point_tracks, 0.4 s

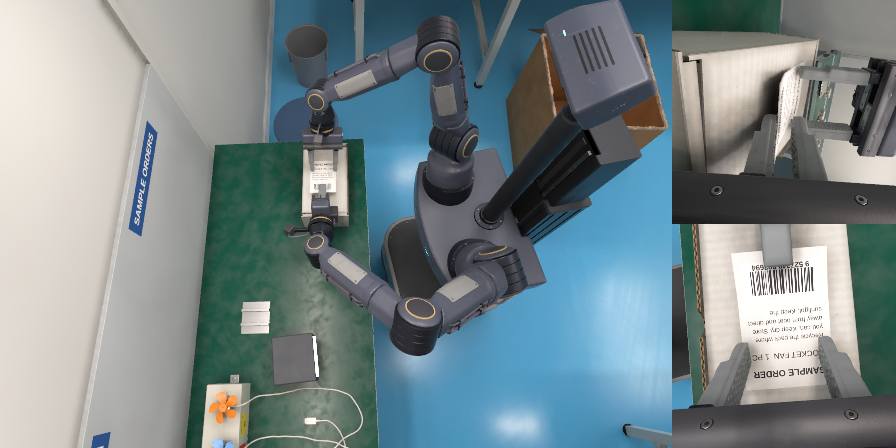R -36 -171 1187, 1 72 69, -100 1 1, 56. L -38 -96 1153, 1 -74 67, -5 -67 -74, 12. Base. Camera 1960, -5 -34 -94
0: (321.3, 129.8, 1.104)
1: (335.6, 165.4, 1.187)
2: (309.9, 165.6, 1.187)
10: (320.5, 220.4, 1.072)
11: (321.5, 185.7, 1.141)
12: (322.3, 193.9, 1.164)
base: (0.000, 0.000, 0.000)

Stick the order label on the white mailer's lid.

0: (321.0, 130.3, 1.099)
1: (335.3, 166.0, 1.182)
2: (309.6, 166.2, 1.183)
10: (320.0, 229.6, 1.048)
11: (321.1, 193.5, 1.117)
12: (322.0, 201.7, 1.141)
